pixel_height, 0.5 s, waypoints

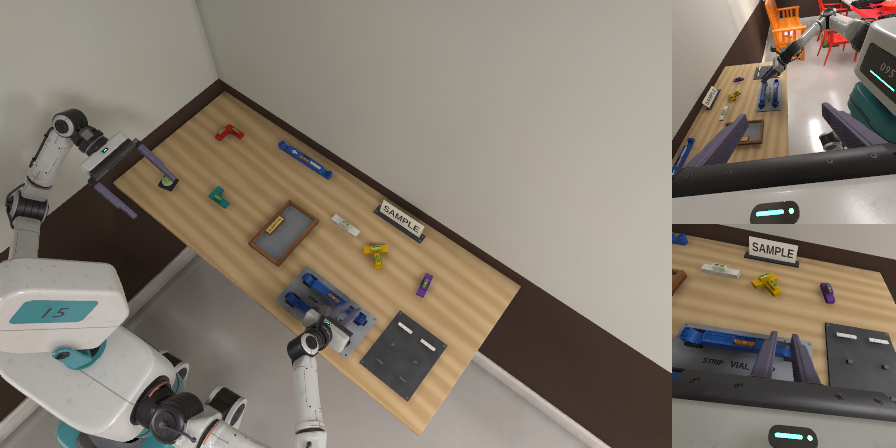R 25 1371 472, 48 64 60, 79 -1 -62, 23. L -491 1076 680, 70 51 -50, -57 -2 -82, 128. Base. Camera 1439, -1 88 48, 100 2 0

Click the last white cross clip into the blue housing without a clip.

R344302063500503501496 L151194363500500500500 B500500500
